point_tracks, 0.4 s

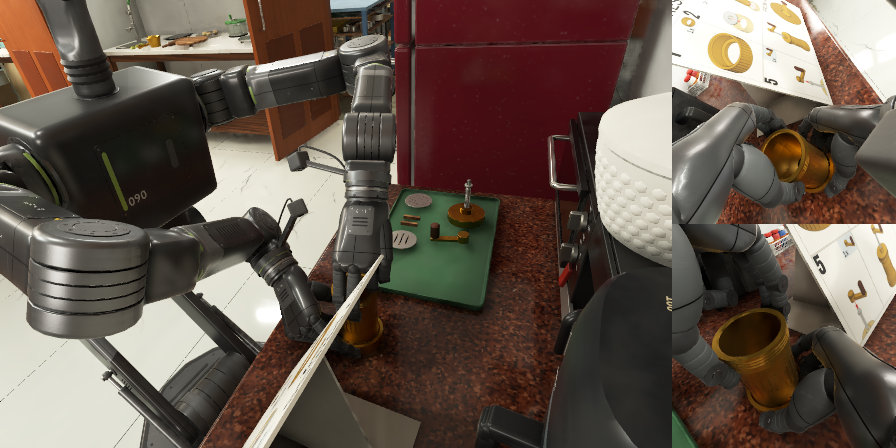R 27 165 636, 82 50 29, -5 57 -82, 47, tips 15 4 125, 15 87 125, 6 45 62, -10 43 56, -22 42 51. L 28 101 595, 10 82 57, 21 -58 79, 56, tips 14 -11 124, 24 -83 125, 6 -82 125, -10 -43 56, -22 -42 51. Base. Camera 513, -10 -82 -57
0: (286.5, 294.6, 0.601)
1: (352.9, 312.9, 0.664)
2: (352.0, 346.7, 0.609)
3: (0.015, 0.004, 0.125)
4: (0.015, 0.087, 0.125)
5: (0.006, 0.045, 0.062)
6: (-0.010, 0.043, 0.056)
7: (-0.022, 0.042, 0.051)
10: (347.8, 225.3, 0.526)
11: (358.5, 274.9, 0.625)
12: (349.6, 312.1, 0.565)
13: (0.014, -0.011, 0.124)
14: (0.024, -0.083, 0.125)
15: (0.006, -0.082, 0.125)
16: (-0.010, -0.043, 0.056)
17: (-0.022, -0.042, 0.051)
base: (0.000, 0.000, 0.000)

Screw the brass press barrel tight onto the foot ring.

0: (286.8, 295.0, 0.601)
1: (353.0, 316.6, 0.658)
2: (352.4, 342.9, 0.615)
3: (0.016, 0.015, 0.125)
4: (0.016, 0.077, 0.125)
7: (-0.021, 0.041, 0.051)
10: (347.8, 225.7, 0.527)
11: (371.0, 283.8, 0.607)
12: (336.9, 302.9, 0.582)
13: (0.016, -0.029, 0.122)
14: (0.023, -0.072, 0.125)
15: (0.006, -0.074, 0.124)
17: (-0.021, -0.042, 0.051)
